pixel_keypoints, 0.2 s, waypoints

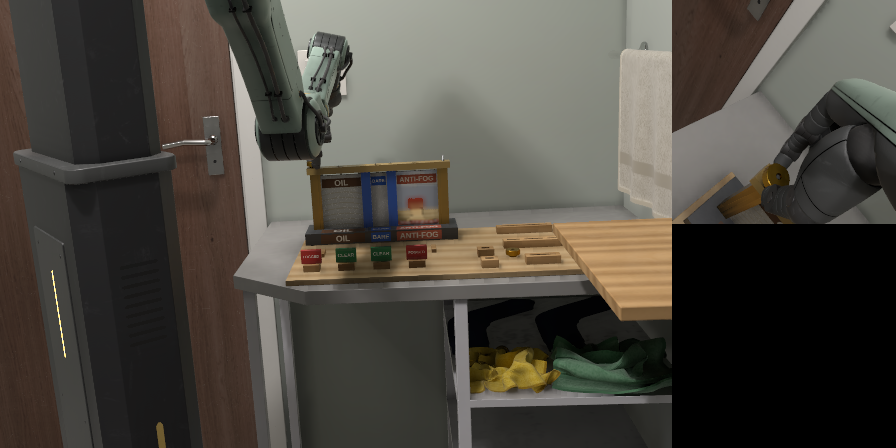R -49 -142 1726, 8 97 24, -27 -21 94, 9, tips 20 35 149, 22 74 151, 8 53 85, -13 50 75. Base. Camera 444, -7 -97 -23

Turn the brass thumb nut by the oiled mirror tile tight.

R472320500478404498474401502t499495499i500505499m500500500r500500500 B500500500
